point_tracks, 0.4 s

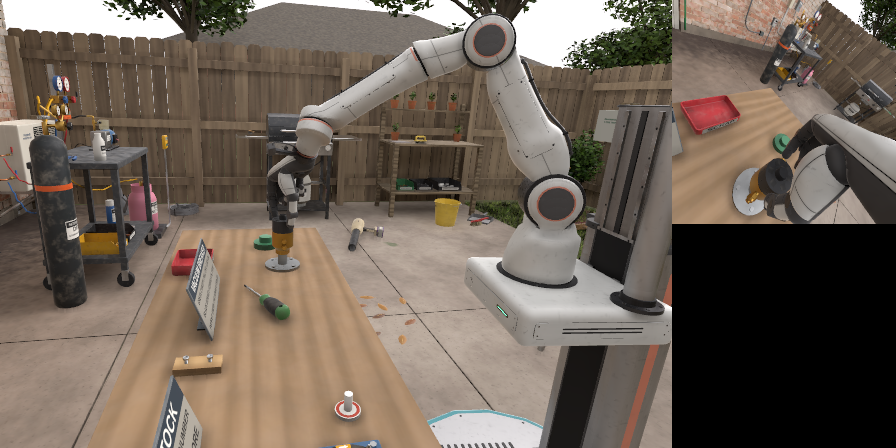R -149 -19 1166, -4 96 27, -56 -24 79, 44, tips 22 21 177, 21 111 178, 9 62 105, -14 57 94, -30 55 85. Camera 460, 4 -96 -28
0: (281.7, 173.7, 1.133)
1: (287.1, 218.9, 1.140)
2: (276.6, 213.6, 1.191)
3: (0.022, 0.021, 0.177)
4: (0.021, 0.111, 0.178)
5: (0.009, 0.062, 0.105)
6: (-0.014, 0.057, 0.094)
7: (-0.030, 0.055, 0.085)

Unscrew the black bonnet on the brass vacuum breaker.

0: (281.8, 175.9, 1.134)
1: (287.0, 221.1, 1.142)
2: (276.5, 215.6, 1.193)
4: (0.021, 0.112, 0.178)
